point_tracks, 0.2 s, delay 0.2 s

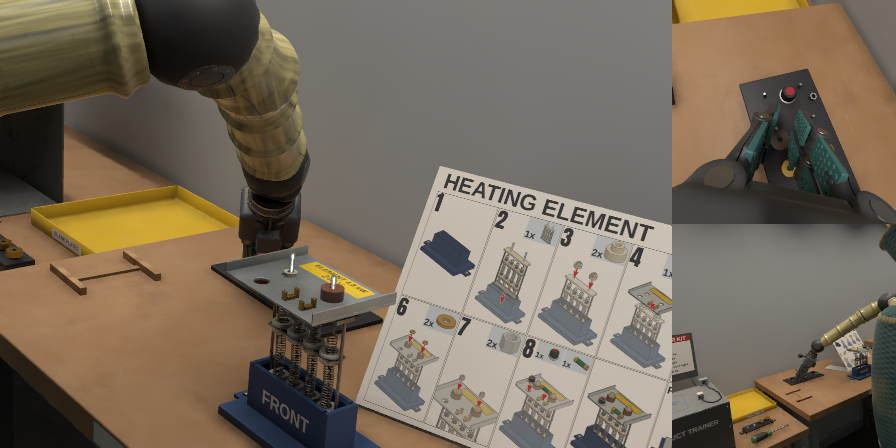R -103 56 1610, -11 58 81, 99 6 9, 23. Camera 646, 9 -94 -34
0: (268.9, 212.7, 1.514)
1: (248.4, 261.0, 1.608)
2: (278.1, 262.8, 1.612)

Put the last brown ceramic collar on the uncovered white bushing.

0: (270.4, 187.0, 1.495)
1: (252.9, 237.9, 1.590)
2: (278.9, 239.7, 1.592)
